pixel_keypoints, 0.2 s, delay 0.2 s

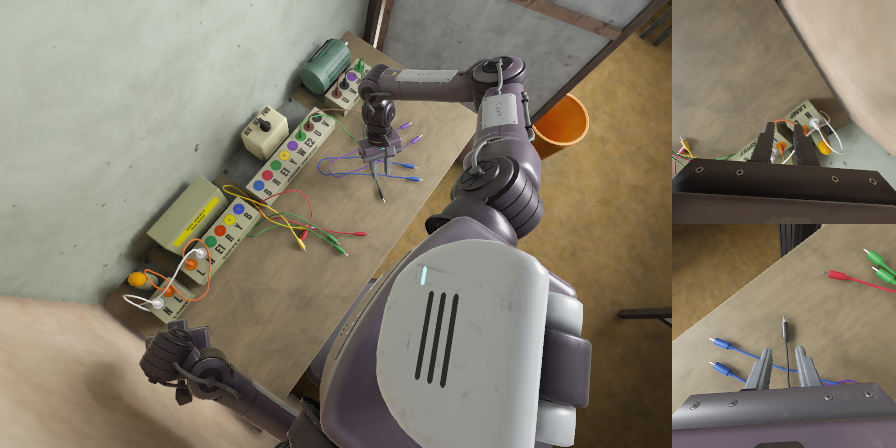R 131 -151 1125, 11 64 76, -94 31 -12, 30. L -324 245 840, -21 13 97, -97 12 -23, 24. Base. Camera 1939, 5 -25 -97

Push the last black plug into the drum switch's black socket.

R543376491548411505533419505 L342680500 B500500500
